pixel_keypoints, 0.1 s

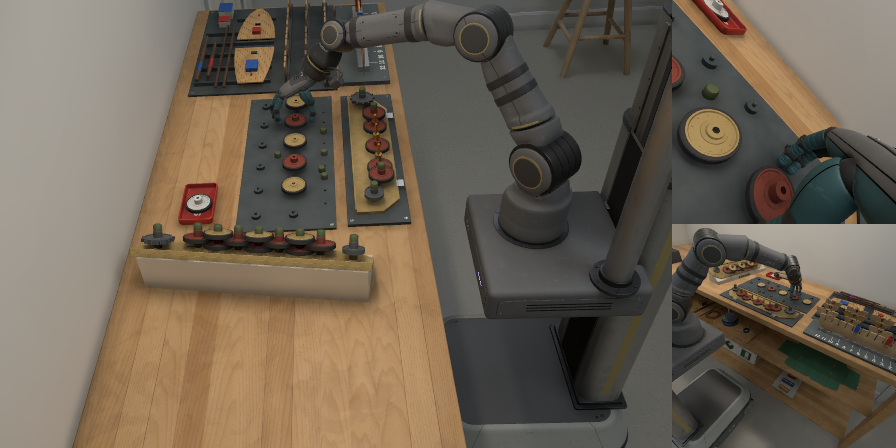R -91 -237 1477, 4 73 68, -100 5 0, 60, tips 13 3 105, 20 76 105, 5 76 106. Base. Camera 1673, -4 -73 -68

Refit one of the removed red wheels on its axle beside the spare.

R454273501475341501443344501t500500500i500500500m500501500 B500500500
